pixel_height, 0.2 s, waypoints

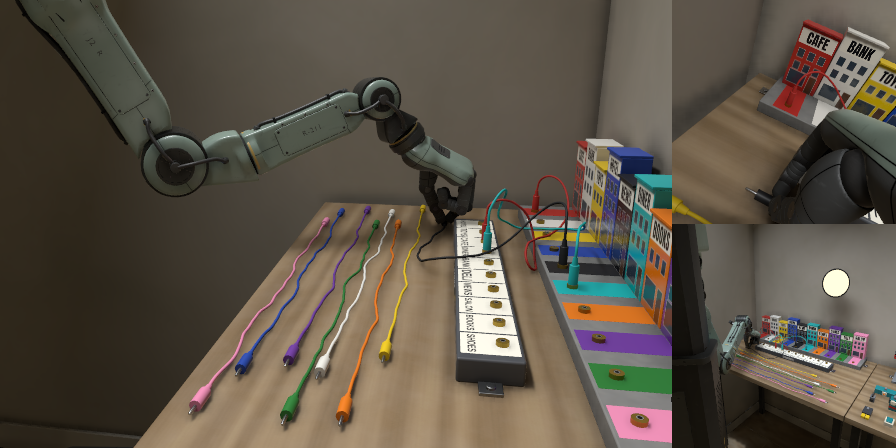R 201 308 1113, 5 97 26, 99 0 -17, 0, tips 19 48 147, 22 65 149, 8 53 86, -13 49 77. Base. Camera 330, 0 28 96, 100 1 0

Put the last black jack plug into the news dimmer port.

R461211023500497499500t501501500i500499500m500500498r500500498 B500500501
